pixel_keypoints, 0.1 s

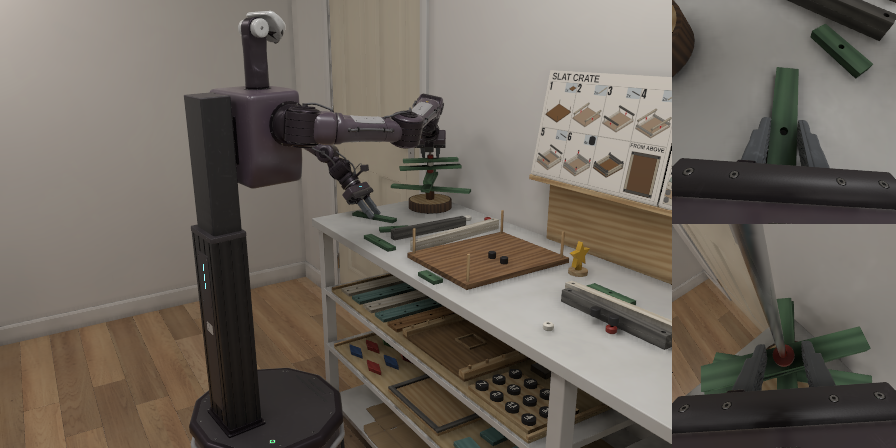R 345 -255 2273, 17 46 87, 98 3 -20, 39. L 135 -37 2236, 58 79 -21, -62 26 -74, 29. Base. Camera 668, -4 -95 -30

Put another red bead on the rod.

R592366500583395501602395500 L517445500534484505538482495 B500500500
